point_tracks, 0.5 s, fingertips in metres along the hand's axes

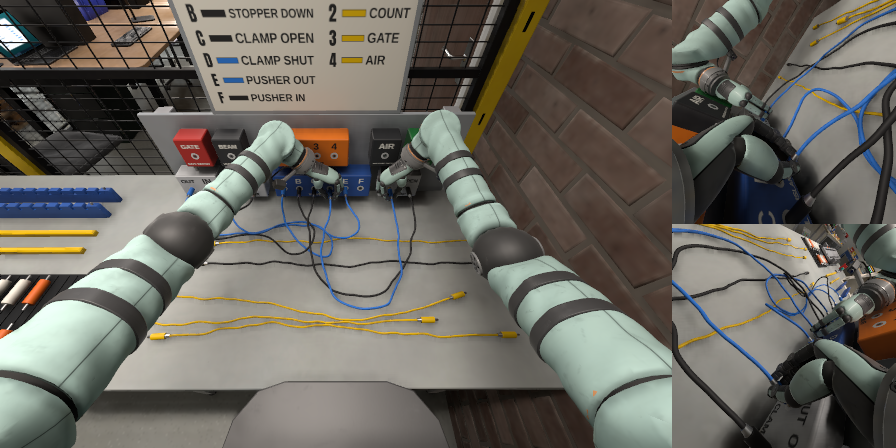R 149 -78 679, 15 52 84, -98 16 7, 6, tips 13 29 105, 19 47 106, 5 48 106. L -15 -78 679, 10 51 85, -99 0 11, 6, tips 13 -29 105, 19 -47 105, 5 -48 106. Base. Head 0 45. Camera 551, 0 -62 -79
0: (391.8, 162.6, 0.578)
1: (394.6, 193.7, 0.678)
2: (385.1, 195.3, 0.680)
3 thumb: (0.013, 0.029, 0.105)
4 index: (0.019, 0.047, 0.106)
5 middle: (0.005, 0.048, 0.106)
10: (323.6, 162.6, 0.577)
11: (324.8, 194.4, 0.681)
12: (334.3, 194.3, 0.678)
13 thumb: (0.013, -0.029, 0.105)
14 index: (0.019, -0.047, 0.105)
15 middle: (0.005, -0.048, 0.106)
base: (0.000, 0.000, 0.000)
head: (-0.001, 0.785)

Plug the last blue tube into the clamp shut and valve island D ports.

0: (393.2, 162.8, 0.580)
1: (393.8, 189.8, 0.687)
2: (386.6, 191.1, 0.688)
3 thumb: (0.015, 0.049, 0.097)
4 index: (0.018, 0.037, 0.102)
5 middle: (0.005, 0.038, 0.101)
10: (321.8, 163.8, 0.581)
11: (324.8, 191.0, 0.690)
12: (331.9, 190.9, 0.688)
13 thumb: (0.015, -0.048, 0.097)
14 index: (0.018, -0.038, 0.101)
15 middle: (0.004, -0.038, 0.101)
